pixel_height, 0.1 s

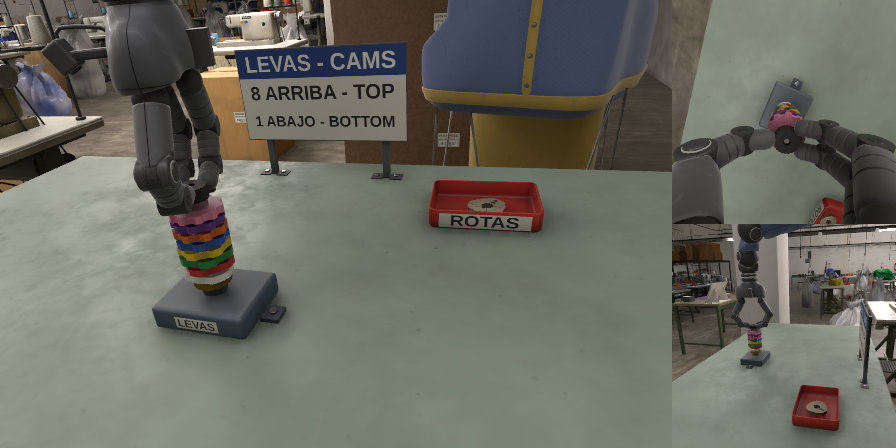R -159 175 418, 0 100 0, -6 0 100, 20, tips 0 -21 157, 15 21 160, -15 23 160. Camera 315, -4 46 89, 100 8 0

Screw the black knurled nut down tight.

R192196141500552500485t500510494i500488494m500488495
